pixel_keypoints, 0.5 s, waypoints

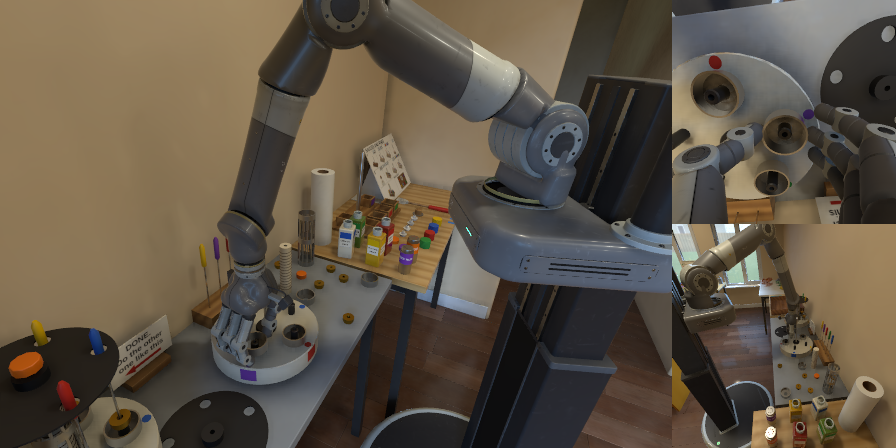R -178 251 796, -4 90 43, -57 33 -75, 50, tips 0 -37 176, 30 44 178, 0 37 178, -30 44 178. Base. Camera 677, 5 -90 -44

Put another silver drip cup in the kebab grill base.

R415609507428665500409687513t500500499i500500500m500498500r500500500
